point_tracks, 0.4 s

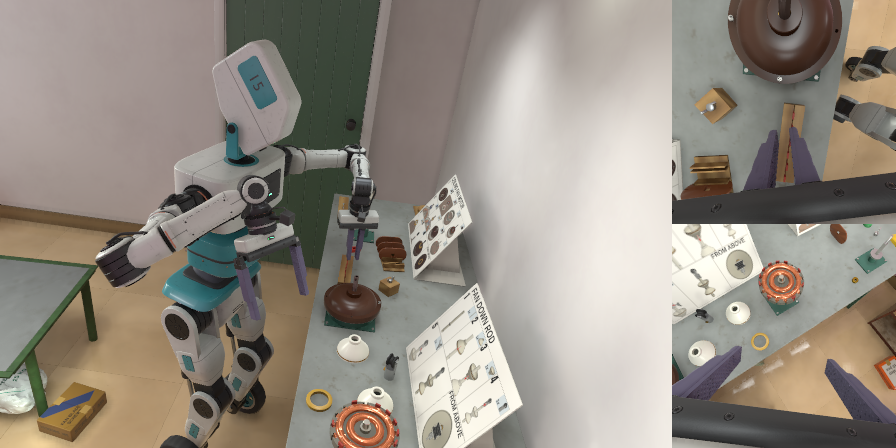R -125 174 1118, 20 96 22, -71 29 -64, 128. L 58 108 1709, -10 87 48, -98 -1 -19, 18. Base. Camera 1024, 11 -87 -48
0: (267.0, 249.9, 1.092)
1: (303.9, 288.1, 1.166)
2: (252.2, 313.9, 1.071)
10: (356.3, 224.0, 1.652)
11: (346.5, 254.5, 1.705)
12: (357.2, 254.5, 1.713)
base: (0.000, 0.000, 0.000)

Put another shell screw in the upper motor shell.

0: (267.0, 249.9, 1.093)
1: (303.9, 288.1, 1.166)
2: (252.1, 313.8, 1.071)
10: (351.6, 207.9, 1.739)
11: (342.6, 237.8, 1.790)
12: (352.2, 236.9, 1.804)
